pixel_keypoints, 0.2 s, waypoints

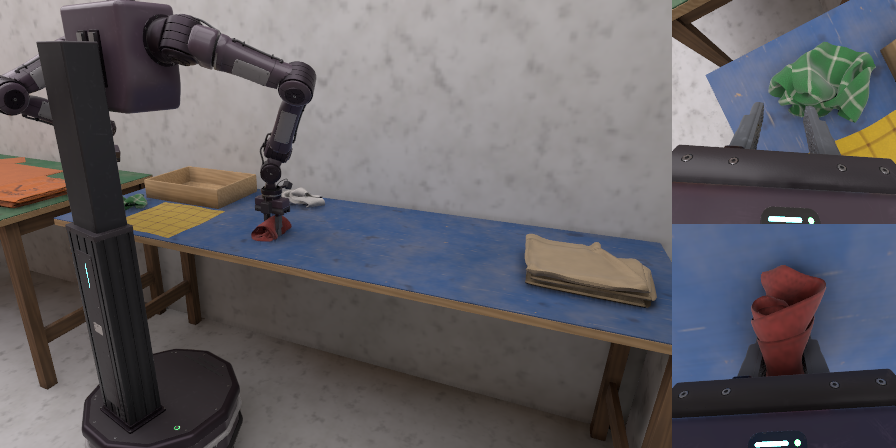R -212 26 1551, 0 94 34, 89 16 -42, 31. L -872 -184 1702, -33 71 62, 81 -12 57, 43. Base. Camera 576, 0 -94 -35

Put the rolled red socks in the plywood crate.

R435459501432508499442511502 L267386500276424500258426501 B500500500
